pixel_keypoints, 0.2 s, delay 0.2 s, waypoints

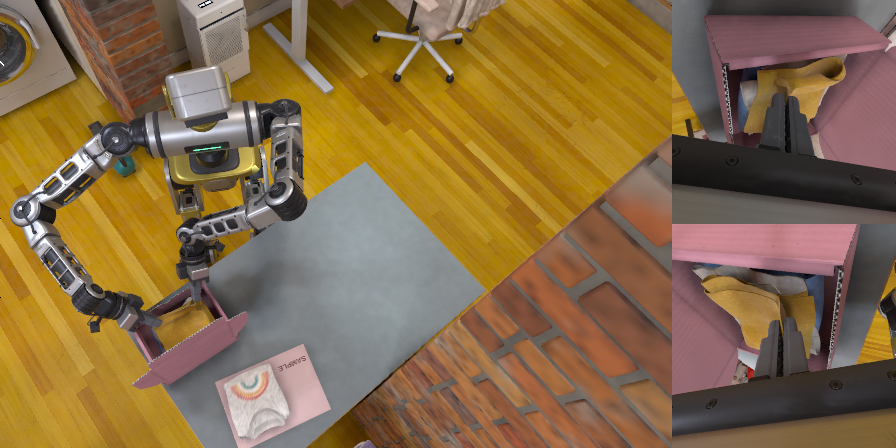R -500 271 1451, 56 41 72, -55 -46 70, 3. L -396 204 1478, -6 88 47, 54 43 -73, 2. Base. Camera 1546, 8 -42 -90

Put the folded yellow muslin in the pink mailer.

R283624507321645507319641503 L357551509361607509359604505 B500500500
